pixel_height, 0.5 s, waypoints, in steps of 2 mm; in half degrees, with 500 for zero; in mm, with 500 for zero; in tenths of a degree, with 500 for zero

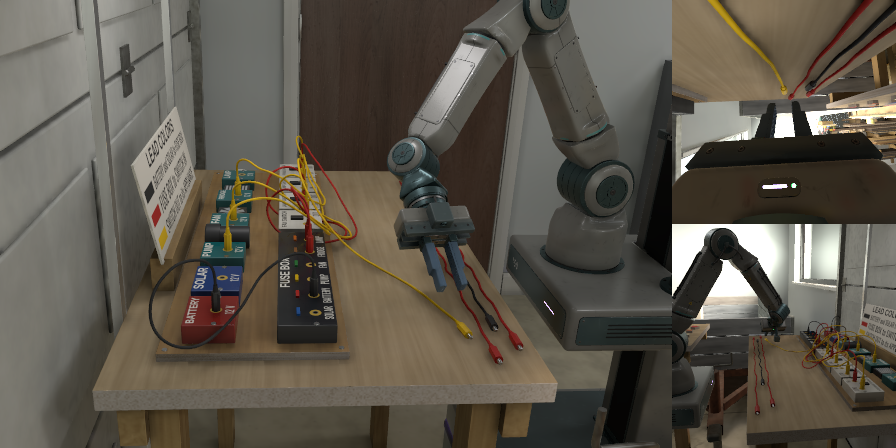R 182 432 895, 20 57 -80, 97 1 25, 22. Base. Camera 1266, 1 36 93, 100 -3 0

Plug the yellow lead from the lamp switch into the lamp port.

R460313402501498500500 B500500500
